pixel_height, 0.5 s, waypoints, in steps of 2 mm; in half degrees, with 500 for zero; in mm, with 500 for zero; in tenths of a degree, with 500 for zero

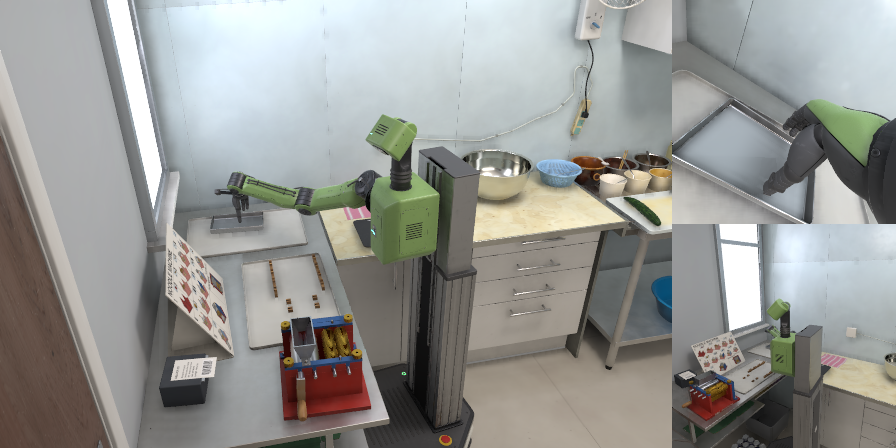R -439 1073 2031, -1 100 3, -10 -3 99, 85, tips 15 -4 125, 21 98 126, 4 95 127, -13 97 122. Base. Camera 1973, -2 49 87, 100 3 0

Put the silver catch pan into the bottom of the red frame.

R239213448500500500511t499474488i500525487m500529488r500527488 B500500500
